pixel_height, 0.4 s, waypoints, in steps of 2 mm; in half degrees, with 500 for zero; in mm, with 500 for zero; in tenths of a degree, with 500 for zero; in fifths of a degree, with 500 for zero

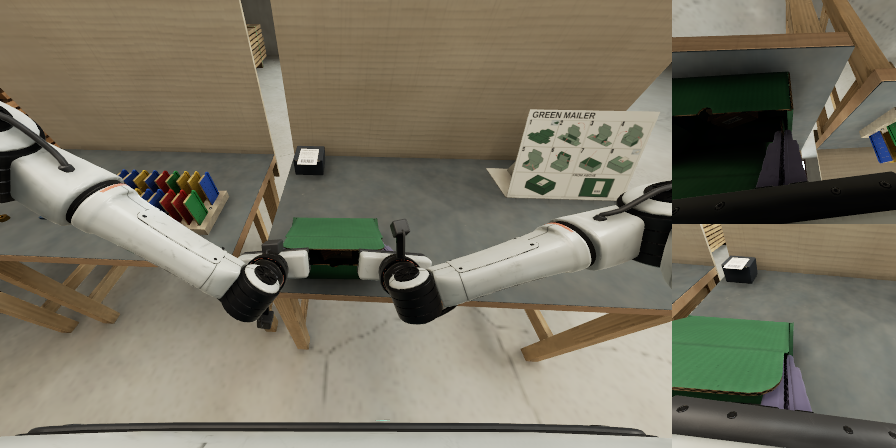R 106 463 334, -1 63 78, 100 7 -5, 3. L -116 463 337, 1 63 77, -100 7 -4, 3. Base. Head 0 48. Camera 1355, 0 75 66, 100 0 0

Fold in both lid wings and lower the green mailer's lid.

R378247442501499498501 L291247442501501500501 B500500500 E499500
